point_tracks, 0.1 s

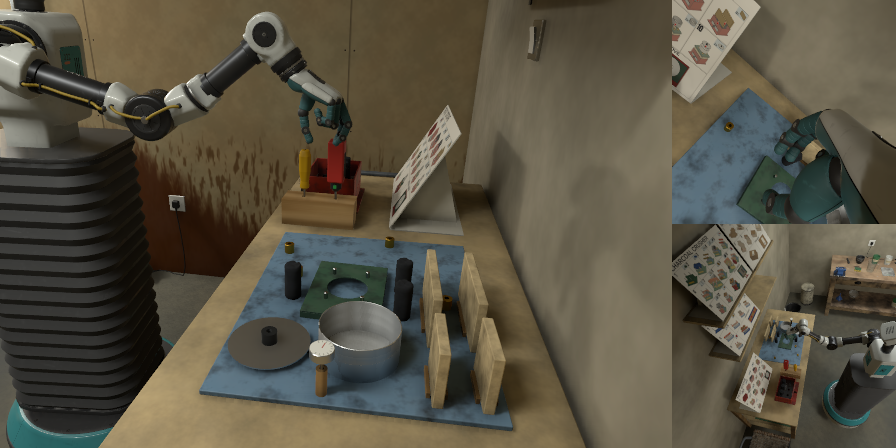R -26 -176 966, -2 92 40, 100 4 -4, 40, tips 15 19 124, 24 74 126, 6 74 125, -10 40 66, -21 39 59. Base. Camera 505, 3 -92 -40
0: (322.7, 75.6, 0.917)
1: (307.8, 136.3, 0.967)
2: (336.8, 137.2, 0.964)
3: (0.015, 0.019, 0.124)
4: (0.024, 0.074, 0.126)
5: (0.006, 0.074, 0.125)
6: (-0.010, 0.040, 0.066)
7: (-0.021, 0.039, 0.059)
base: (0.000, 0.000, 0.000)

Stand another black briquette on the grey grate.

0: (322.6, 75.3, 0.919)
1: (307.6, 135.9, 0.968)
2: (336.7, 136.8, 0.965)
6: (-0.010, 0.041, 0.065)
base: (-0.008, -0.041, -0.045)
